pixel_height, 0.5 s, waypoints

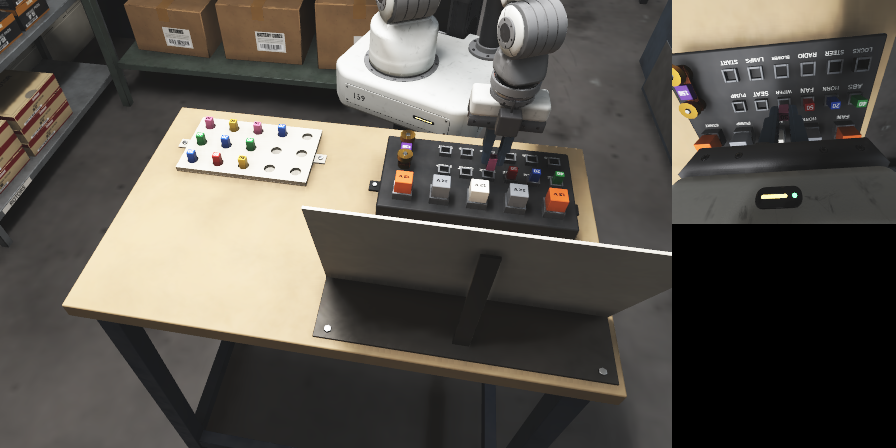R 248 580 637, -1 100 0, 98 1 -18, 13. Base. Camera 679, -1 76 65, 100 2 0

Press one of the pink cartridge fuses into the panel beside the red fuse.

R491161086500500500487
